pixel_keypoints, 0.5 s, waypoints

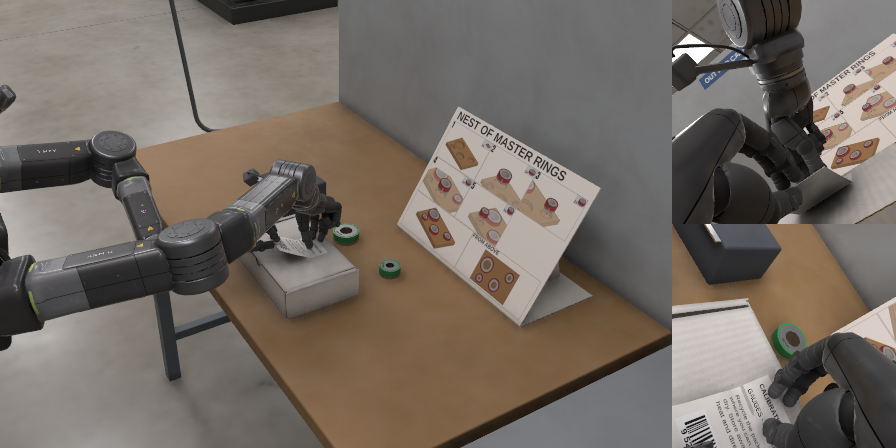R -47 31 1632, 1 84 54, 43 -49 76, 17, tips 15 31 124, 24 63 125, 6 64 125, -10 40 66, -22 40 57. L -130 32 1580, 76 24 61, -47 84 26, 1, tips 15 -38 124, 23 -55 124, 8 -54 125, -11 -43 56, -22 -42 51. Base. Camera 981, 0 -84 -54

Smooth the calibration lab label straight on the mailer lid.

R475447501471529498481513502t499497499i499505500m501500499r500500500l500500502 L384501500429537502440508498t499515499i501491501m498489500r500502510l501503507 B500500500
